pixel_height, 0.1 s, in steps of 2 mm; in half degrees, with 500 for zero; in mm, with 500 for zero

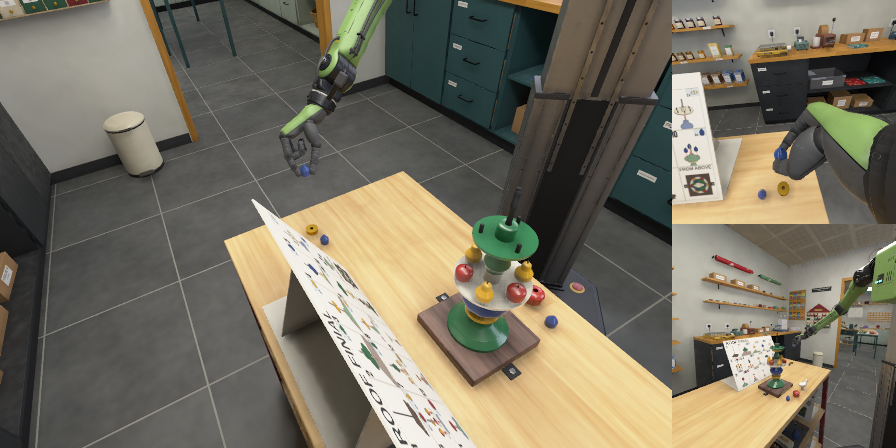R -106 459 684, 9 80 -59, -99 1 -15, 7, tips 15 30 124, 16 58 126, 7 45 63, -10 43 56. Camera 1403, -5 67 74, 100 8 0

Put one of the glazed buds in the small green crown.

R319175476500499500493t501513496i502489496m500500500r500499501
